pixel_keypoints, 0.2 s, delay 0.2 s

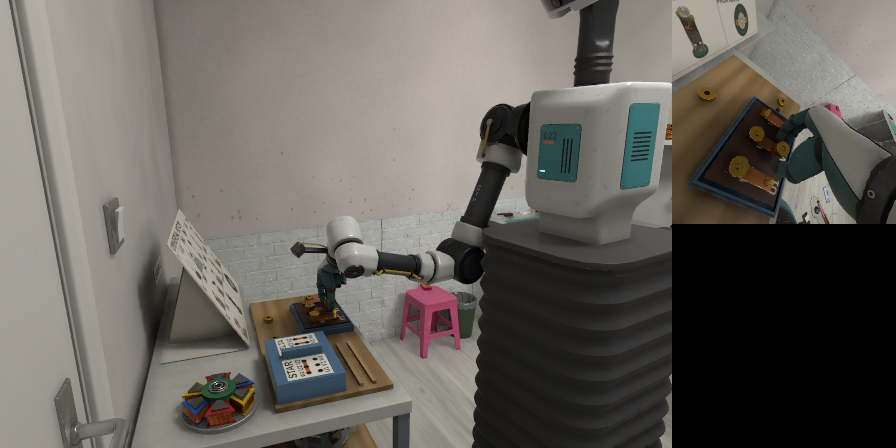R -19 196 1068, 3 97 22, -26 -21 94, 31, tips 14 23 124, 24 69 125, 6 70 125, -10 43 57, -21 40 52. Base. Camera 493, -3 -97 -23

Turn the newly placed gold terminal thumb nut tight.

R491544501503614513482609489t501498500i500502500m500502500r500498508l500499505 B500500500
